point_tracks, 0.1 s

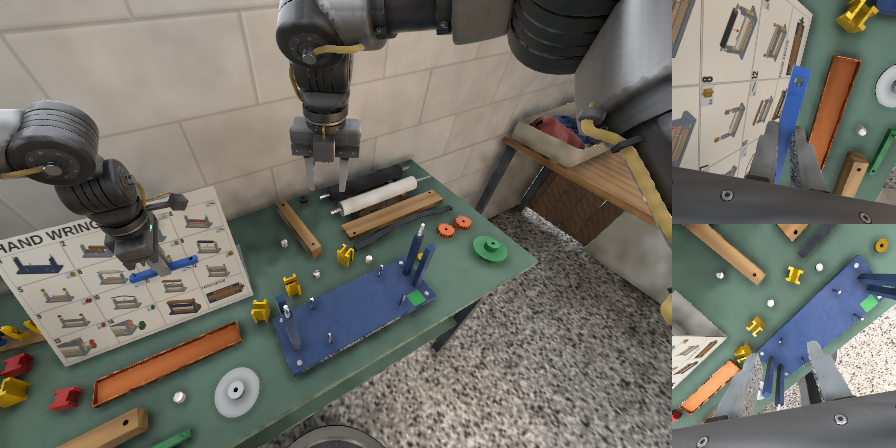R -16 -78 520, 0 68 73, 100 5 -4, 46. L -354 87 559, 0 68 73, 41 67 -62, 13. Base. Head 0 47. Camera 665, 0 -68 -73
0: (324.9, 122.5, 0.432)
1: (309.2, 181.6, 0.521)
2: (343.6, 183.2, 0.519)
10: (130.3, 225.8, 0.471)
11: (162.6, 271.6, 0.549)
12: (162.4, 259.4, 0.569)
base: (0.000, 0.000, 0.000)
head: (-0.001, 0.822)

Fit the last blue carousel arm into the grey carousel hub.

0: (325.2, 122.5, 0.432)
1: (309.4, 181.6, 0.521)
2: (343.8, 183.2, 0.518)
10: (129.9, 226.1, 0.470)
11: (162.2, 269.4, 0.552)
12: (162.1, 261.9, 0.564)
base: (0.000, 0.000, 0.126)
